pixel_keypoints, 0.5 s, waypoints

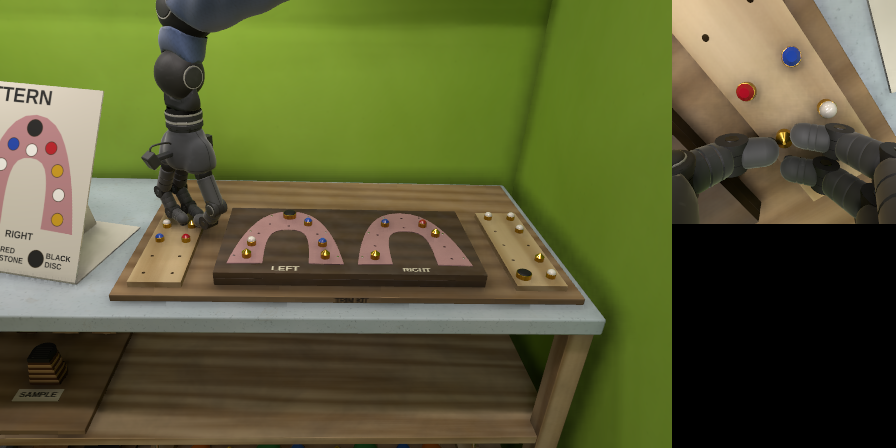R -254 -3 960, -3 88 47, -79 -31 53, 4, tips 0 -16 159, 15 14 160, -15 8 160. Base. Camera 484, 4 -88 -47

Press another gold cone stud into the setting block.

R352392493361489495355484492t500503499i500497500m500501500
